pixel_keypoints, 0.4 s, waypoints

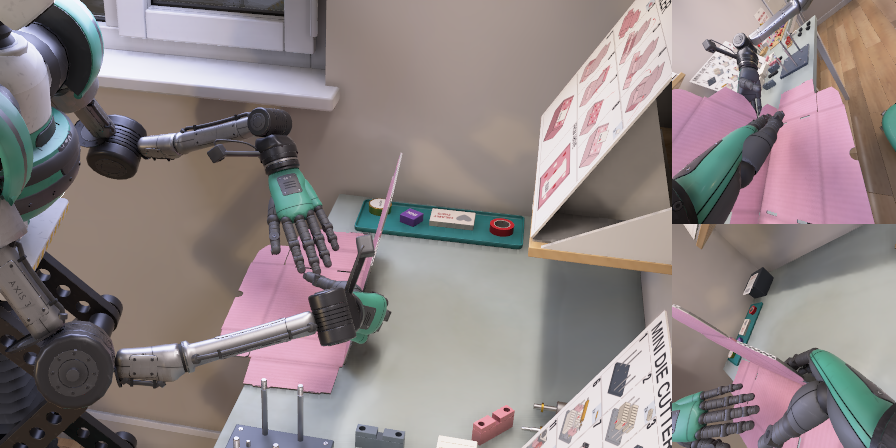R 11 100 1482, -39 -21 89, 83 33 45, 96, tips 15 -12 123, 21 105 125, 4 106 126, -13 107 122, -28 105 102. L -75 48 1633, 8 87 48, -34 -43 84, 30, tips 55 -104 74, 27 -143 97, 5 -154 101, -17 -145 98, -40 -123 85. Base. Camera 1704, 2 -88 -48

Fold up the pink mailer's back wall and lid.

R540630500476580501536612499t500500500i500501500m499499500r500500500l500500500 L428501525432598507448603512i500500500m500501500r500500500l500501500 B500500500
